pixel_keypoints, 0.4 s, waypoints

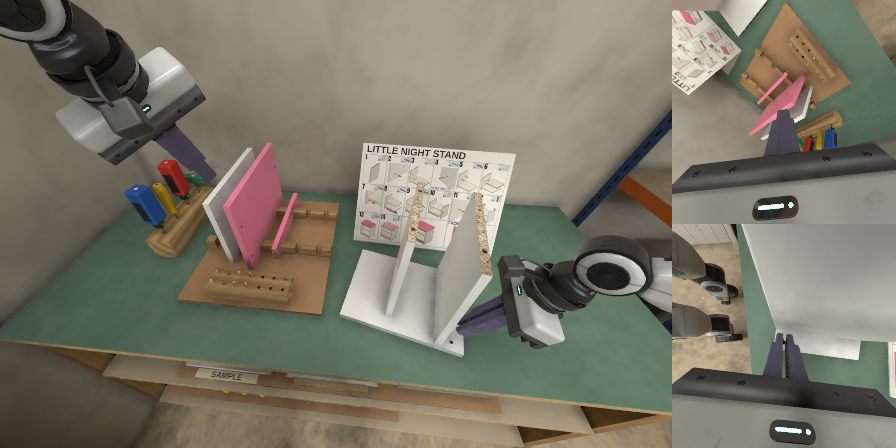R 262 207 497, -32 61 73, 33 -65 69, 6. L -218 -88 409, 3 31 95, -69 69 -21, 0. Base. Head 6 43. Camera 589, 0 -73 -69

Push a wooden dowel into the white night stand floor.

R666632553620667549620653540 L316343500 B500500500
